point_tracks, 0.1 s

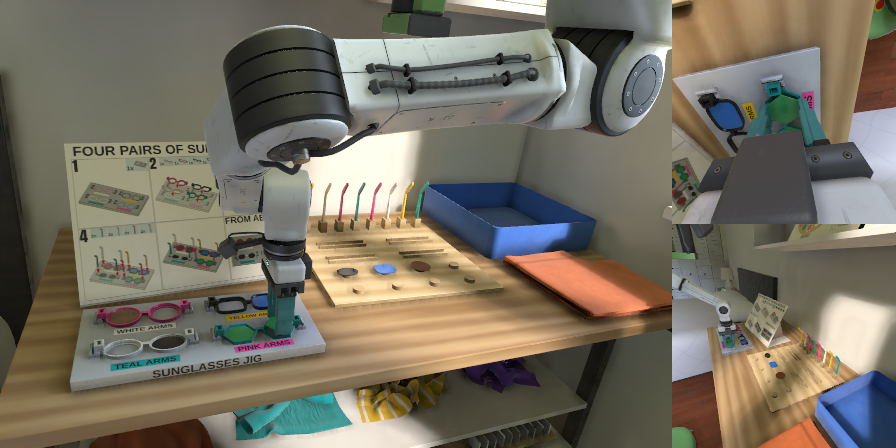R -96 160 821, -9 92 37, 35 38 -86, 41. Base. Camera 508, 9 -92 -37
0: (282.2, 253.7, 0.777)
1: (274.4, 307.8, 0.847)
2: (283.3, 327.3, 0.795)
base: (0.000, 0.000, 0.000)

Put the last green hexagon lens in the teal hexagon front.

0: (282.0, 256.7, 0.779)
1: (274.5, 311.1, 0.847)
2: (282.7, 329.2, 0.799)
